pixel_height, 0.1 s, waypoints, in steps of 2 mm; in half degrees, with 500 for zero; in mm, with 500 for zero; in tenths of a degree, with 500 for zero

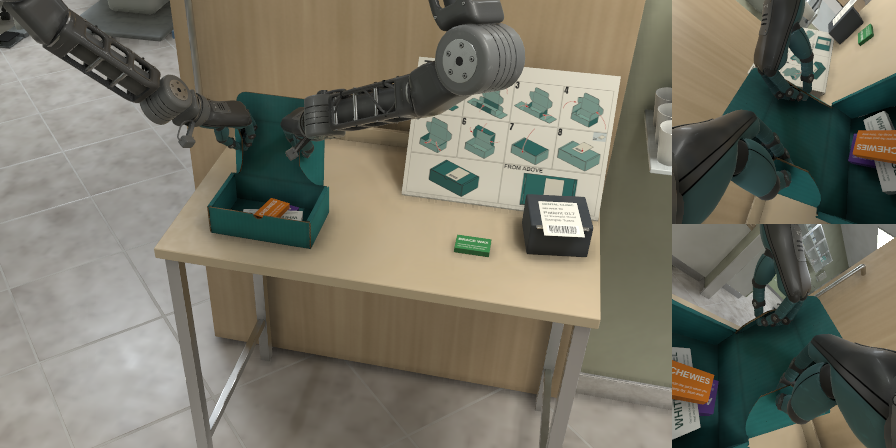R -71 849 1410, 15 92 37, -59 -22 77, 0, tips 15 44 121, 19 56 125, 4 57 124, -12 56 122. L -209 852 1446, 6 92 39, -90 22 -38, 0, tips 13 -44 121, 21 -55 124, 4 -58 125, -12 -60 123. Base. Camera 1807, -1 59 81, 100 1 0

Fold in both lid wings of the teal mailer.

R302151479501505501501t505518492i500487495m500495498r500496498 L240144478500494498500t508479490i499511495m500506497r499503498 B500500500
